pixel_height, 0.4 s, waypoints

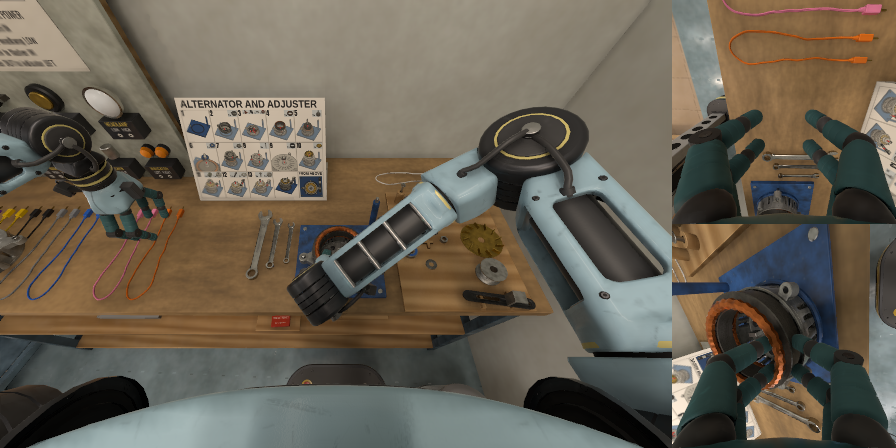R -5 510 228, 9 85 53, -21 53 -82, 14, tips 18 -15 130, 19 15 130, -19 15 130, -19 -15 130. L -414 422 299, 0 100 0, -1 0 100, 44, tips 19 30 131, 19 -30 131, -19 -30 131, -19 30 131. Base. Head 0 54. Camera 579, 0 82 58, 100 0 0

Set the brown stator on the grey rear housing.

R333269070500500500504t500496500i500504500m500503500r500497500 L148223158i500500500m500500500r500500500 B500500500 E500500
